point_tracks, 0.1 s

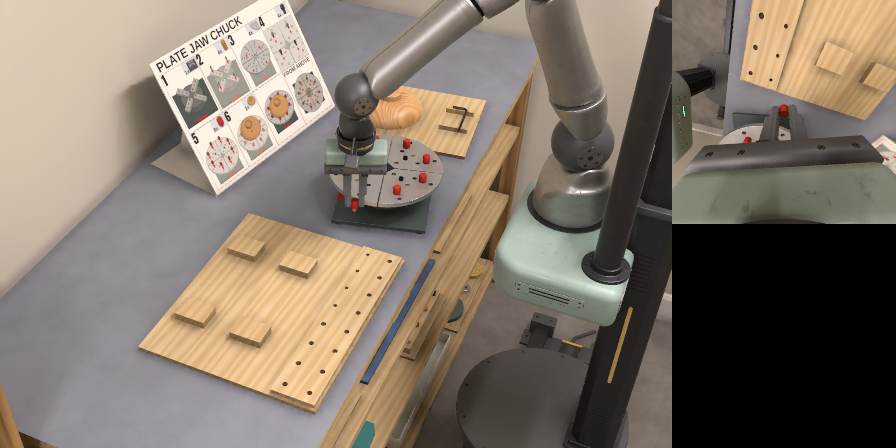R 35 -46 1712, 0 77 64, -100 -1 1, 13. Base. Camera 1205, 0 -76 -65
0: (354.9, 144.7, 1.635)
1: (362.8, 198.0, 1.712)
2: (344.8, 197.8, 1.712)
base: (0.000, 0.000, 0.000)

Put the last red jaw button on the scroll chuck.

0: (360.3, 125.4, 1.668)
1: (364.6, 178.4, 1.745)
2: (353.8, 178.3, 1.745)
